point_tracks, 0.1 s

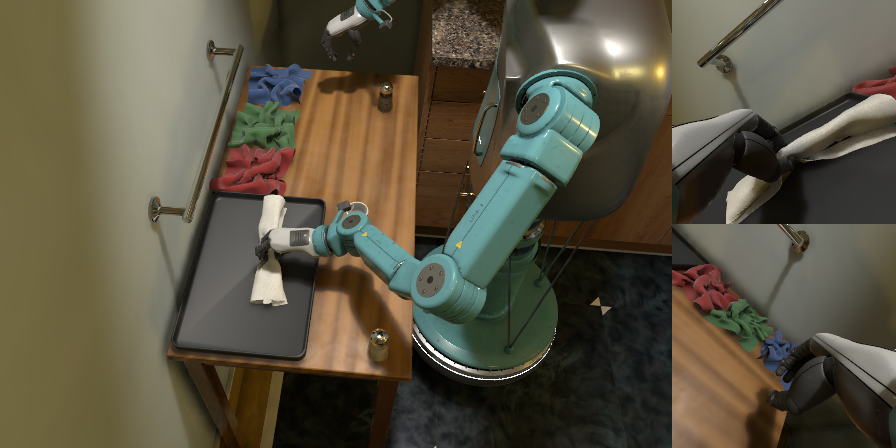R 15 -426 1510, 0 59 80, -100 -8 5, 24, tips 15 27 124, 21 66 125, 4 66 125. L -140 63 1288, -46 38 80, 89 17 43, 0, tips 15 -43 122, 21 -56 125, 4 -55 123. Base. Camera 1107, 0 -59 -81
0: (341.2, 14.2, 1.413)
1: (349.4, 56.1, 1.509)
2: (332.1, 55.0, 1.511)
3: (0.015, 0.027, 0.124)
4: (0.021, 0.066, 0.125)
5: (0.004, 0.066, 0.125)
10: (292.8, 231.7, 1.192)
11: (274.6, 252.6, 1.292)
12: (266.0, 251.3, 1.284)
13: (0.015, -0.043, 0.122)
14: (0.021, -0.056, 0.125)
15: (0.004, -0.055, 0.123)
base: (0.000, 0.000, 0.000)

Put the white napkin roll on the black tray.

0: (341.2, 14.2, 1.413)
1: (349.4, 56.1, 1.509)
2: (332.2, 55.0, 1.511)
10: (296.1, 231.2, 1.192)
11: (279.0, 252.9, 1.293)
12: (270.4, 251.7, 1.285)
13: (0.017, -0.055, 0.117)
14: (0.020, -0.046, 0.121)
15: (0.004, -0.053, 0.122)
